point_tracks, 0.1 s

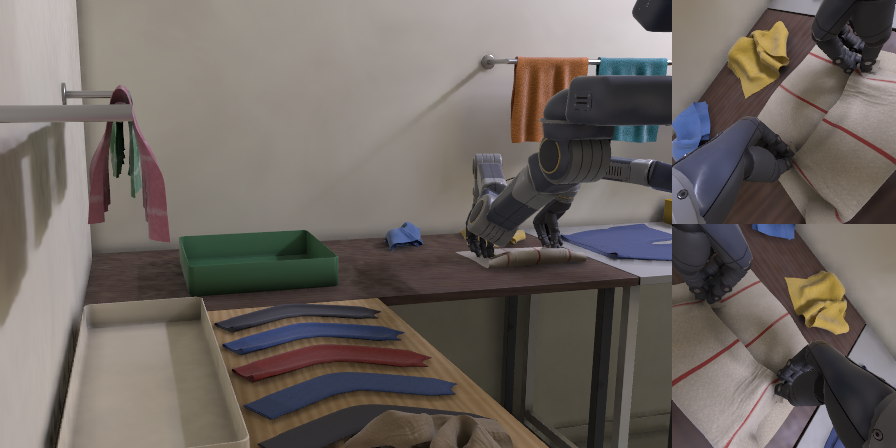R 581 65 2016, 14 98 -10, -50 16 85, 0, tips 14 41 125, 22 51 126, 4 48 126, -13 47 121, -27 49 109. L 404 76 1967, 1 99 -14, -4 -14 -99, 0, tips 15 -45 124, 21 -54 127, 4 -46 125, -13 -47 122, -27 -49 109. Base. Camera 468, 0 -98 -19
0: (542.7, 203.4, 2.029)
1: (553.1, 246.6, 2.008)
2: (547.5, 247.6, 2.025)
3: (0.014, 0.041, 0.125)
4: (0.022, 0.051, 0.126)
5: (0.004, 0.048, 0.126)
6: (-0.013, 0.047, 0.121)
7: (-0.027, 0.049, 0.109)
10: (486.4, 206.9, 1.984)
11: (488.9, 251.5, 1.957)
12: (487.7, 252.3, 1.977)
13: (0.015, -0.045, 0.124)
14: (0.021, -0.054, 0.127)
15: (0.004, -0.046, 0.125)
16: (-0.013, -0.047, 0.122)
17: (-0.027, -0.049, 0.109)
base: (0.000, 0.000, 0.000)

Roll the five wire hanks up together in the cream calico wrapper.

0: (543.2, 203.4, 2.024)
1: (551.4, 247.2, 2.008)
2: (545.6, 247.8, 2.025)
3: (0.016, 0.057, 0.119)
4: (0.020, 0.042, 0.122)
5: (0.004, 0.043, 0.123)
6: (-0.013, 0.048, 0.122)
10: (487.7, 206.8, 1.979)
11: (490.2, 251.9, 1.959)
12: (489.2, 252.2, 1.979)
13: (0.017, -0.057, 0.119)
14: (0.021, -0.041, 0.122)
15: (0.004, -0.044, 0.124)
16: (-0.013, -0.048, 0.122)
17: (-0.028, -0.049, 0.109)
